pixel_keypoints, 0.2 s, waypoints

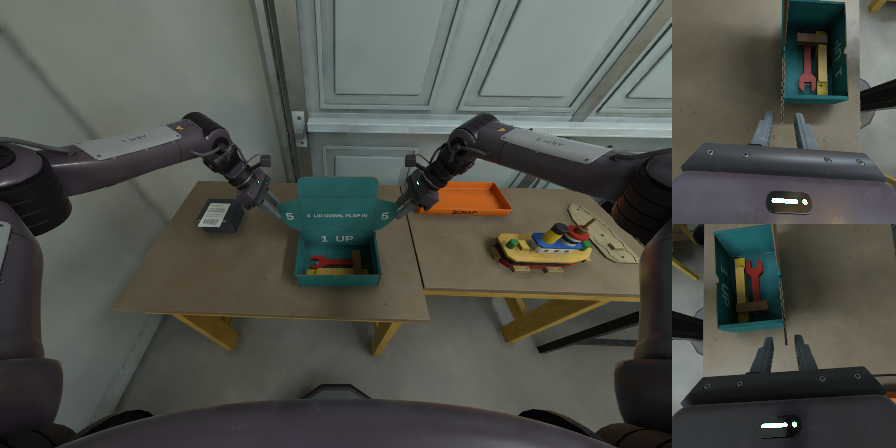R 186 -41 674, -50 57 65, 1 -75 66, 30. L -176 -40 674, 50 60 63, -6 75 -66, 30. Base. Head 0 49. Camera 662, 0 -65 -76

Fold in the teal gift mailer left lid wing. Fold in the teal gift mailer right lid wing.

R589441509560490508557473508 L413439507441491507444473506 B500500500 E500499
